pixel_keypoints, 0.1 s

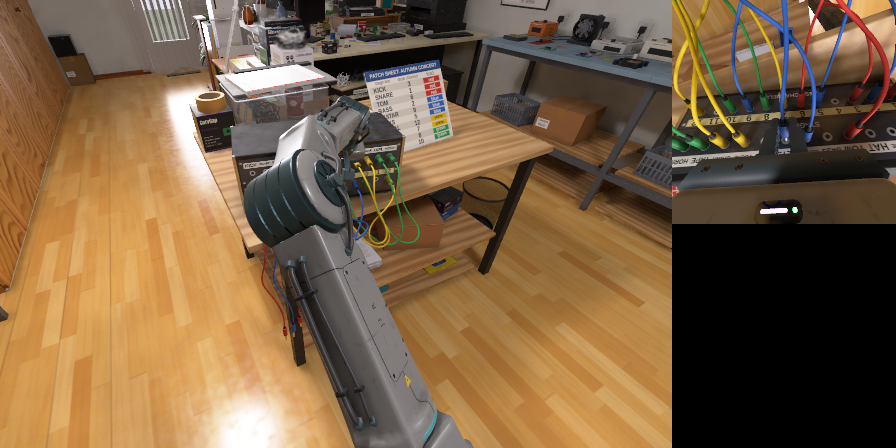R -5 -140 874, -14 33 93, -97 16 -20, 13. Base. Head -11 39. Camera 1316, 0 -78 -63

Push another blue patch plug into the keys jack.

R503381505500417503492418506 B500500500
